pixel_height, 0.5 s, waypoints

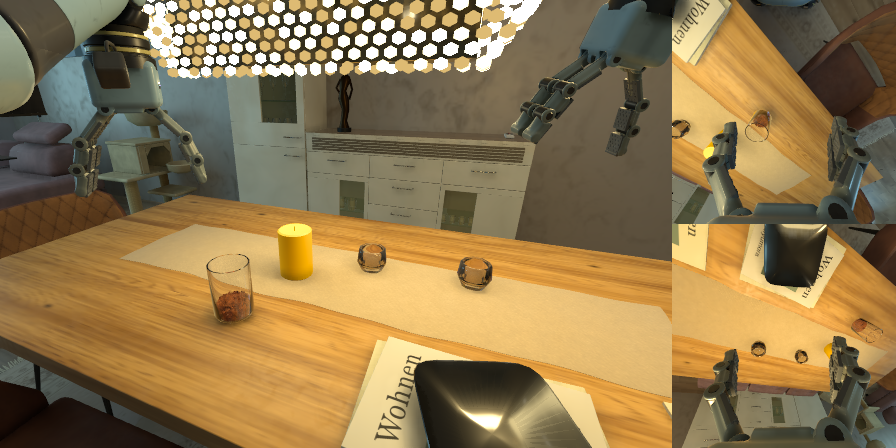R 288 58 411, -19 97 16, -98 -17 -11, 104. L -241 110 408, 0 100 0, -92 0 -39, 104. Camera 437, 0 37 93, 100 0 0

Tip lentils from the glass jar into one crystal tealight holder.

R545151362509548538500 L148187327
